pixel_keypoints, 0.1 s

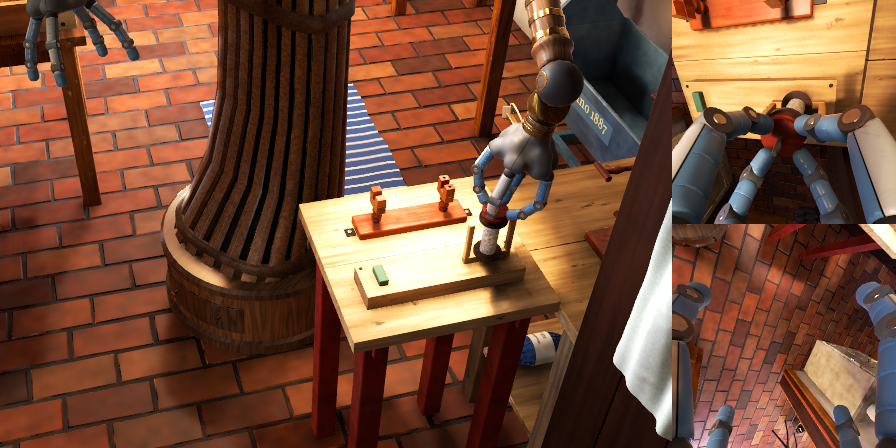R -510 -323 1807, 22 89 39, -12 43 -90, 195, tips 0 -110 179, 109 0 179, 0 109 179, -109 0 179. L 319 -38 1758, -27 74 61, 51 -43 75, 39, tips 0 29 177, 29 0 178, 0 -30 177, -29 0 177. Camera 1312, 4 -74 -67

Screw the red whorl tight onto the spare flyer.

R227171500 L686406494669467494653476505t500489495i482500491m499518490r517502492
